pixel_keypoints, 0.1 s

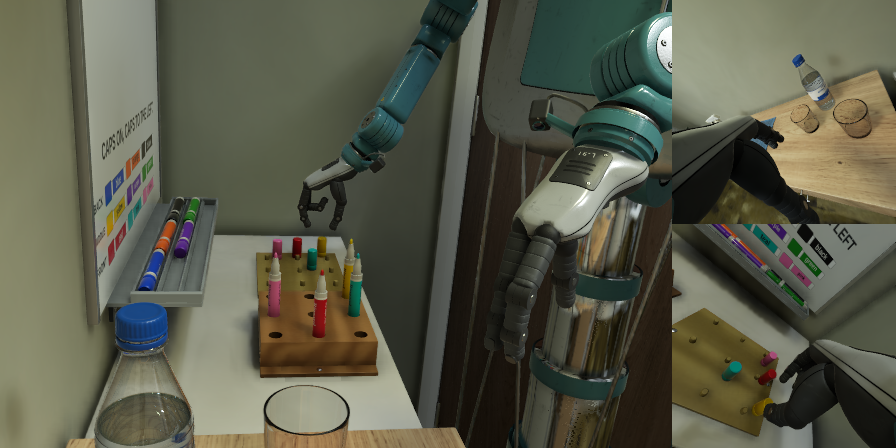R -32 -3 1272, -7 95 32, -99 -9 6, 22, tips 15 21 124, 15 73 125, 6 43 74. L 161 73 502, -6 95 30, 66 -19 72, 96, tips 15 12 123, 21 -106 124, 4 -106 125. Base. Camera 466, 6 -95 -30

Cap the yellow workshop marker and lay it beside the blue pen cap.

R490419511498506509475503510t500500500i500500501m500500500 L723415500 B500500500
